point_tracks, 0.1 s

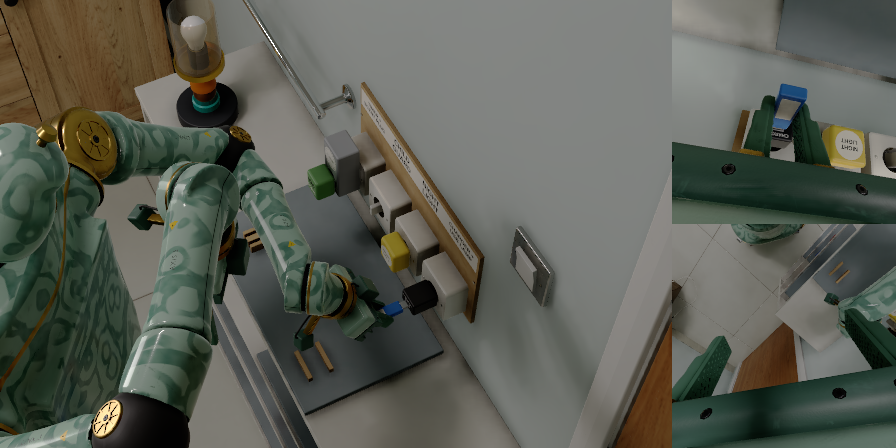R -149 90 1399, 2 58 82, 13 -81 57, 110. L 72 144 1774, 55 25 80, -44 -73 53, 19. Base. Camera 2507, -2 -58 -82
0: (206.5, 241.2, 1.301)
1: (207.4, 339.2, 1.362)
2: (226.9, 252.0, 1.436)
10: (339.0, 298.3, 1.678)
11: (374.4, 303.7, 1.784)
12: (385.4, 322.2, 1.764)
base: (0.000, 0.000, 0.000)

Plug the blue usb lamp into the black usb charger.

0: (206.3, 241.0, 1.301)
1: (207.3, 339.0, 1.362)
2: (226.8, 251.8, 1.436)
10: (342.7, 295.8, 1.681)
11: (380.8, 306.0, 1.782)
12: (386.4, 315.6, 1.771)
